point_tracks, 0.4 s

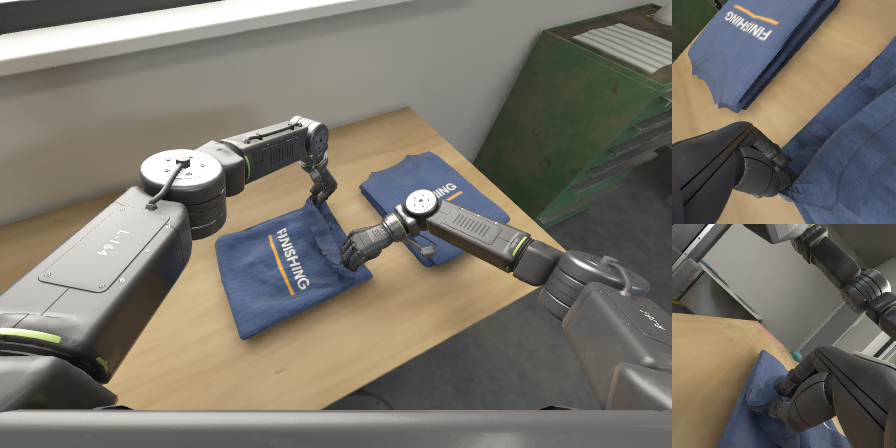R 32 96 630, -48 67 56, -77 -2 -64, 0, tips 12 30 104, 18 41 105, 4 39 105, -10 38 103, -24 40 92. L -55 -57 740, -44 67 59, -79 2 -61, 0, tips 12 -36 104, 19 -45 106, 2 -41 105, -11 -38 102, -23 -40 91. Base. Head 0 54. Camera 1428, 0 -58 -82
0: (380.1, 230.9, 0.562)
1: (352.6, 265.7, 0.636)
2: (346.0, 266.4, 0.623)
3: (0.012, 0.030, 0.104)
4: (0.018, 0.041, 0.105)
5: (0.004, 0.039, 0.105)
6: (-0.010, 0.038, 0.103)
7: (-0.024, 0.040, 0.092)
10: (334.2, 164.9, 0.669)
11: (311.0, 201.1, 0.734)
12: (317.3, 201.4, 0.746)
13: (0.012, -0.036, 0.104)
14: (0.019, -0.045, 0.106)
15: (0.002, -0.041, 0.105)
16: (-0.011, -0.038, 0.102)
17: (-0.023, -0.040, 0.091)
base: (0.000, 0.000, 0.000)
head: (0.001, 0.950)

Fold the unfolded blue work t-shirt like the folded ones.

0: (380.8, 232.5, 0.569)
1: (353.2, 266.6, 0.642)
2: (346.7, 267.3, 0.629)
3: (0.017, 0.063, 0.085)
4: (0.015, 0.020, 0.093)
5: (0.004, 0.030, 0.099)
7: (-0.023, 0.039, 0.092)
10: (335.7, 166.8, 0.675)
11: (312.1, 202.3, 0.740)
12: (318.4, 202.5, 0.752)
13: (0.018, -0.071, 0.082)
14: (0.015, -0.020, 0.094)
15: (0.004, -0.032, 0.100)
